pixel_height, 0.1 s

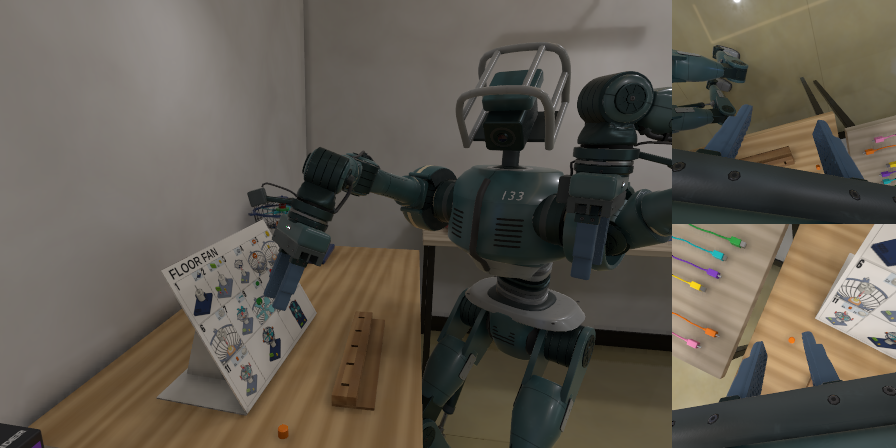R -94 253 585, -38 91 -18, -42 0 91, 40. L 338 176 516, -1 100 0, -67 0 -74, 68. Base. Camera 507, 0 23 97, 100 0 0

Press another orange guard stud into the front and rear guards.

R276295254 L587261330
